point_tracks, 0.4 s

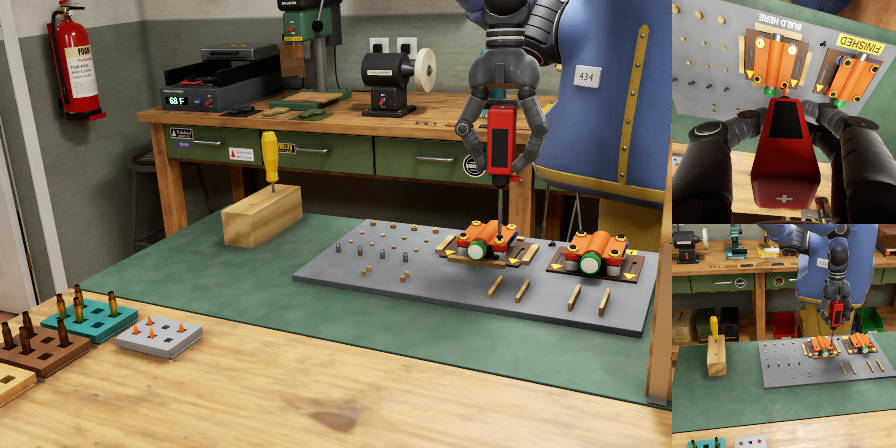R 269 -106 1199, 1 98 20, 94 6 -34, 36, tips 0 -29 177, 15 29 178, -15 29 178. Camera 515, -6 -94 -34
0: (502.5, 83.3, 1.175)
1: (482.6, 157.5, 1.209)
2: (517.4, 158.6, 1.190)
3: (0.000, -0.029, 0.177)
4: (0.015, 0.029, 0.178)
5: (-0.015, 0.029, 0.178)

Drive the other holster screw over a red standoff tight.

0: (502.3, 87.7, 1.178)
1: (486.9, 161.8, 1.210)
2: (512.4, 162.6, 1.196)
3: (0.000, -0.009, 0.170)
4: (0.015, 0.014, 0.173)
5: (-0.015, 0.012, 0.173)
